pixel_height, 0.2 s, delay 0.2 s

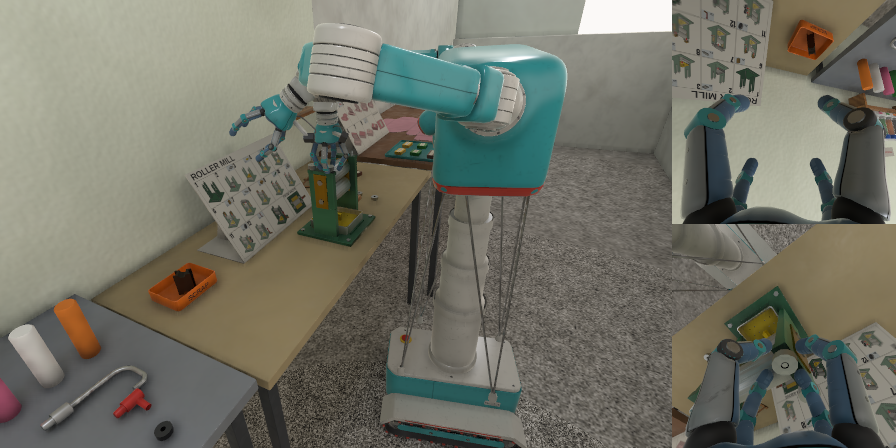R -40 371 998, -1 100 1, -96 -1 26, 39, tips 0 -26 123, 26 0 123, 0 26 123, -27 0 123. L -212 237 845, -77 63 7, 37 54 -76, 96, tips 0 55 123, 55 0 123, 0 -55 123, -55 0 123. Base. Camera 619, -3 49 87, 100 6 0

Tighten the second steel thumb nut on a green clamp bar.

R329165248501399499494t500503499i496500500m500496500r504500499 L252139381500500500501t500501500i500500500r499500500 B500500500
